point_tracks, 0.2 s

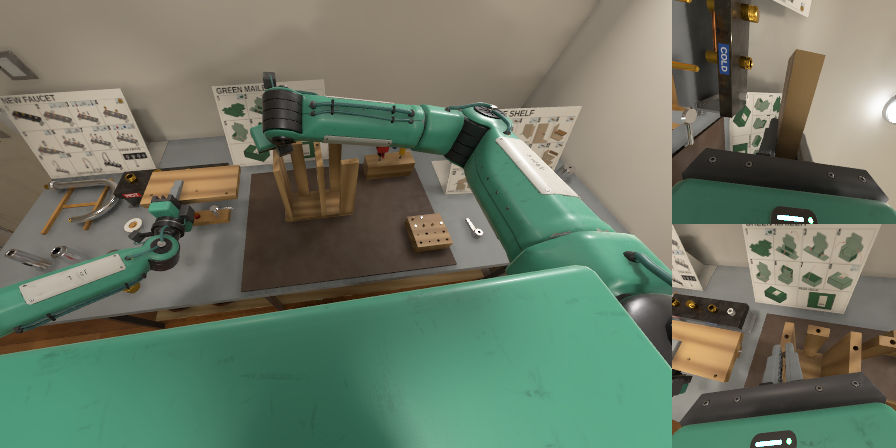R -159 -211 590, -32 -11 94, 88 -40 25, 6. L -446 -105 647, -14 -84 52, 1 -53 -85, 18. Base. Head -9 58. Camera 707, 0 -52 -85
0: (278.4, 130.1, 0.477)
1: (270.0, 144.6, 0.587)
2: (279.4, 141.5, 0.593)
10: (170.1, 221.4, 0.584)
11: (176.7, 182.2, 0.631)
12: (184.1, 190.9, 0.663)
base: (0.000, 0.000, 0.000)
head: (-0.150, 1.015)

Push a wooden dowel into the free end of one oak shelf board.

0: (277.2, 126.8, 0.483)
1: (270.3, 141.4, 0.594)
2: (277.4, 139.1, 0.599)
10: (170.0, 221.4, 0.584)
11: (178.3, 184.2, 0.638)
12: (182.2, 188.8, 0.655)
